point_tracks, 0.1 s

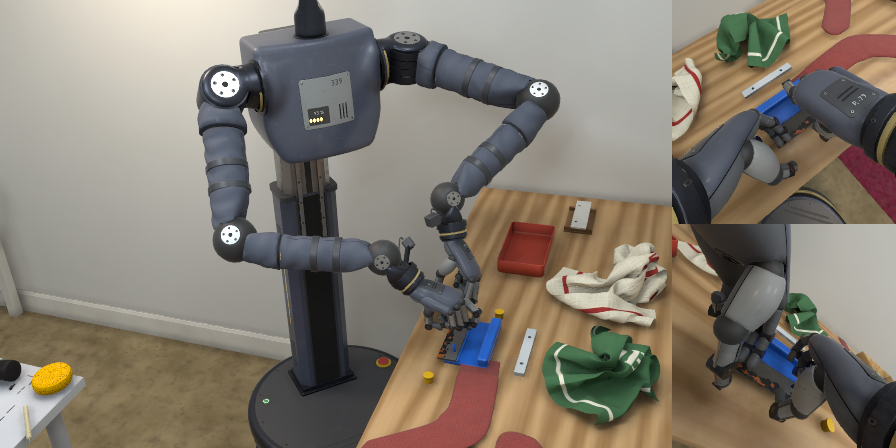R 248 223 1629, 27 88 40, 90 -8 -43, 30, tips 16 16 107, 16 78 108, 6 43 74, -10 40 66, -22 39 59. L 238 167 1688, -39 86 34, -79 -50 35, 31, tips 15 -24 125, 24 -70 126, 7 -70 125, -10 -41 66, -22 -39 60. Camera 1025, -7 -88 -48
0: (441.4, 281.3, 1.582)
1: (442.6, 330.3, 1.640)
2: (465.6, 329.7, 1.618)
3: (0.016, 0.016, 0.107)
4: (0.016, 0.078, 0.108)
5: (0.006, 0.043, 0.074)
6: (-0.010, 0.040, 0.066)
7: (-0.022, 0.039, 0.059)
10: (470.3, 253.6, 1.647)
11: (435.4, 294.1, 1.697)
12: (455.4, 306.8, 1.679)
13: (0.015, -0.024, 0.125)
14: (0.024, -0.070, 0.126)
15: (0.007, -0.070, 0.125)
16: (-0.010, -0.041, 0.066)
17: (-0.022, -0.039, 0.060)

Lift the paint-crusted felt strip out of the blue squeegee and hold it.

0: (441.4, 281.1, 1.582)
1: (442.6, 330.2, 1.640)
2: (465.6, 329.6, 1.618)
4: (0.015, 0.078, 0.107)
5: (0.007, 0.043, 0.074)
6: (-0.010, 0.040, 0.067)
7: (-0.021, 0.039, 0.059)
10: (471.6, 253.8, 1.651)
11: (436.4, 293.9, 1.701)
12: (456.4, 306.9, 1.682)
15: (0.006, -0.069, 0.125)
16: (-0.010, -0.041, 0.065)
17: (-0.021, -0.039, 0.060)
